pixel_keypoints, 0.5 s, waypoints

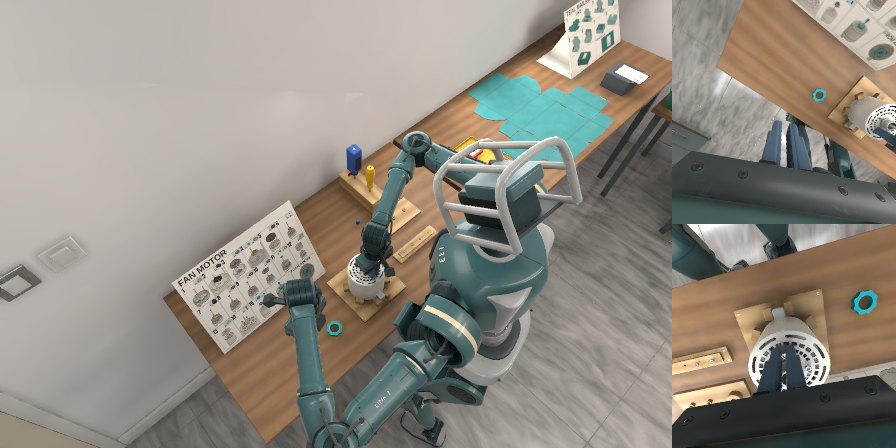R 116 151 1398, 4 58 81, -76 54 -35, 8. L -66 266 1123, 4 57 82, 47 -73 49, 9. Base. Camera 2147, -4 -57 -82

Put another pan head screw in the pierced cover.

R537537491541561494531574490 L468628500477648501469667498 B500500500
